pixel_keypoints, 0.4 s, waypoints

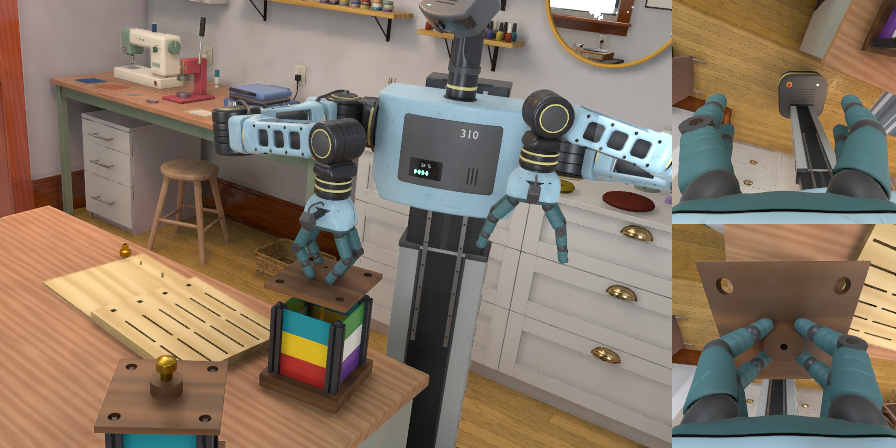R -17 76 1174, -9 92 37, -89 -24 38, 20, tips 19 -18 130, 19 18 130, -19 18 130, -19 -19 130. L 311 33 1182, -8 93 37, -96 -18 24, 112, tips 19 66 131, 19 -66 131, -19 -66 131, -19 66 131. Base. Camera 712, 8 -93 -36

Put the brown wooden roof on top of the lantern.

R494485507494588509481581504t499510496i500483493m500483493r500517494 L697426500645518500725539500 B500500500
